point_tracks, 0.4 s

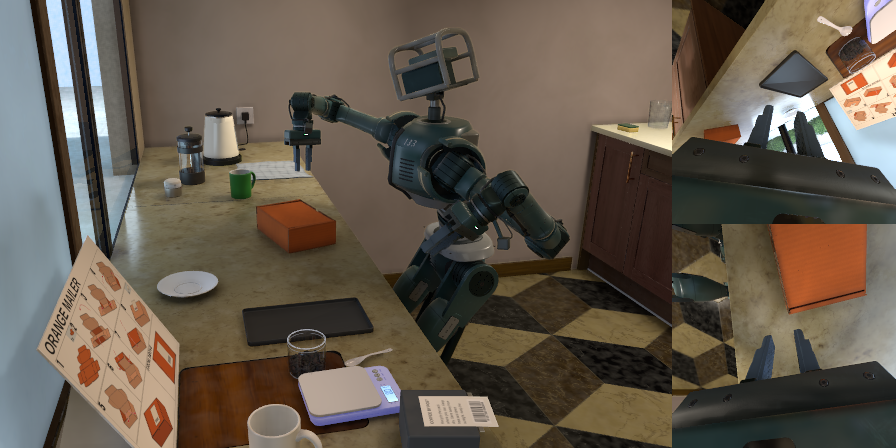R -108 -185 2002, -1 98 22, -87 10 -48, 28. L 206 53 1339, -74 60 32, -53 -22 -82, 30. Base. Camera 692, 0 -94 -34
0: (301.6, 129.0, 1.975)
1: (308.3, 165.8, 2.013)
2: (295.1, 166.7, 1.991)
10: (474.4, 213.9, 1.301)
11: (425.2, 245.0, 1.318)
12: (434.5, 249.4, 1.359)
base: (0.000, 0.000, 0.000)

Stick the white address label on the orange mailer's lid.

0: (301.6, 129.1, 1.975)
1: (308.3, 165.9, 2.013)
2: (295.2, 166.7, 1.991)
10: (513.3, 229.8, 1.227)
11: (457.2, 256.4, 1.240)
12: (467.1, 267.3, 1.274)
